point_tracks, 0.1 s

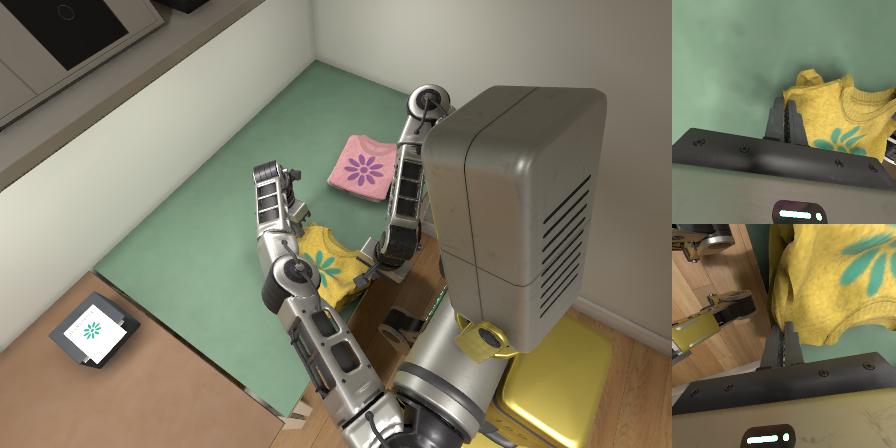R 92 124 851, -15 42 90, -83 -55 12, 4. L -101 21 919, 23 61 76, 81 32 -50, 4. Base. Camera 1595, -2 -51 -86
0: (385.3, 256.8, 0.743)
1: (376.0, 275.3, 0.849)
2: (367.9, 269.8, 0.852)
10: (282.1, 201.6, 0.828)
11: (300.8, 232.4, 0.913)
12: (294.2, 229.5, 0.925)
base: (0.000, 0.000, 0.000)

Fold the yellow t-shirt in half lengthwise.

0: (383.9, 256.1, 0.733)
1: (374.5, 274.6, 0.839)
2: (367.7, 270.0, 0.842)
10: (281.5, 199.1, 0.817)
11: (299.6, 230.2, 0.903)
12: (293.8, 227.6, 0.913)
